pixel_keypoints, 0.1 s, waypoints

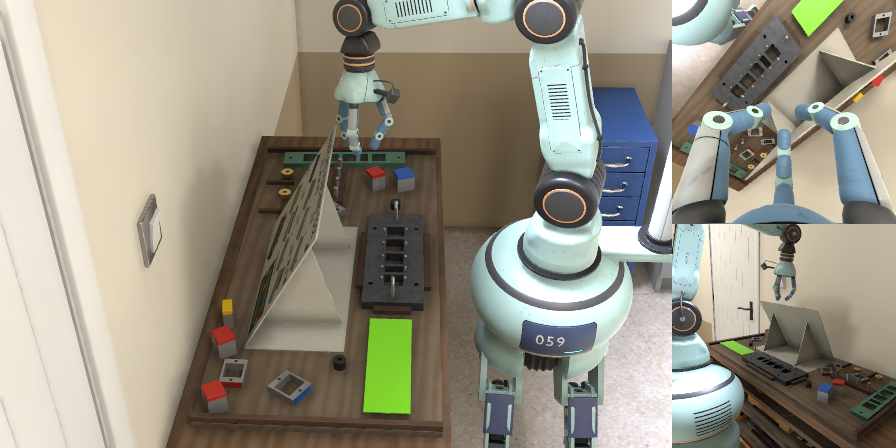R 48 -156 1722, 3 90 43, -98 12 -18, 31, tips 0 -25 147, 20 12 147, -20 11 146. Base. Camera 1165, -3 -83 -56

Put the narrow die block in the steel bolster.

R511266535526355526499353539t500500499i501501500m498501500 B500500500
